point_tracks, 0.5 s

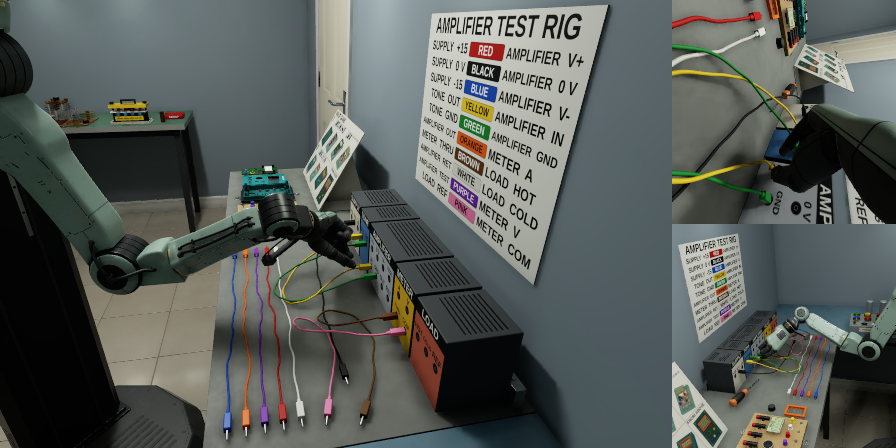R 30 82 988, 70 61 36, -6 -45 89, 10, tips 19 36 149, 20 77 151, 8 52 90, -13 49 79. Base. Camera 576, 1 -90 -44
0: (311.3, 226.4, 0.945)
1: (347.8, 260.0, 0.974)
2: (346.7, 253.7, 1.001)
3: (0.019, 0.036, 0.149)
4: (0.020, 0.077, 0.151)
5: (0.008, 0.052, 0.090)
6: (-0.013, 0.049, 0.079)
base: (0.000, 0.000, 0.000)

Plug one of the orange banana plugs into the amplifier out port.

0: (295.1, 196.0, 0.945)
1: (322.6, 239.2, 0.967)
2: (325.7, 233.4, 0.990)
3: (0.020, 0.038, 0.149)
4: (0.020, 0.076, 0.151)
